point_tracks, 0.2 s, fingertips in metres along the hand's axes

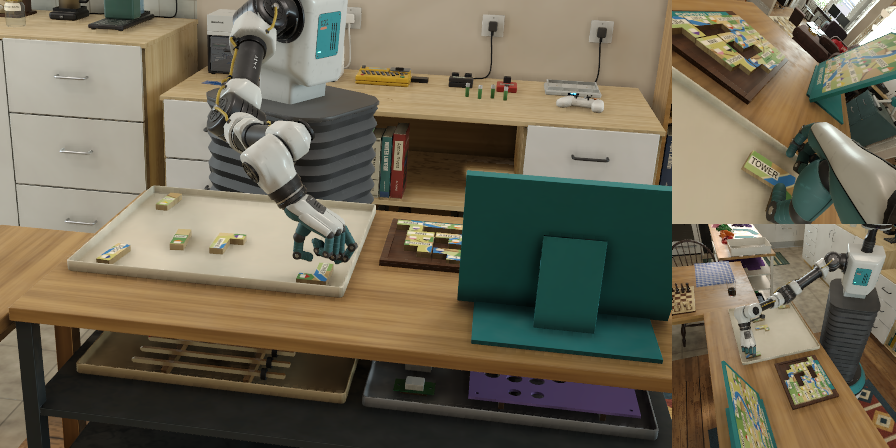R -23 75 1721, -3 93 36, 99 8 -15, 23, tips 17 21 106, 17 73 108, 6 43 74, -10 40 66, -21 39 59. Base. Camera 708, 3 -94 -35
0: (323.7, 202.5, 1.679)
1: (310.8, 263.0, 1.724)
2: (333.7, 265.2, 1.718)
3 thumb: (0.017, 0.021, 0.106)
4 index: (0.017, 0.073, 0.108)
5 middle: (0.006, 0.043, 0.074)
6 ring: (-0.010, 0.040, 0.066)
7 little: (-0.021, 0.039, 0.059)
base: (0.000, 0.000, 0.000)

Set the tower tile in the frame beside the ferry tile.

0: (323.7, 205.9, 1.683)
1: (310.6, 266.5, 1.727)
2: (333.6, 268.6, 1.721)
3 thumb: (0.017, 0.020, 0.106)
6 ring: (-0.010, 0.040, 0.065)
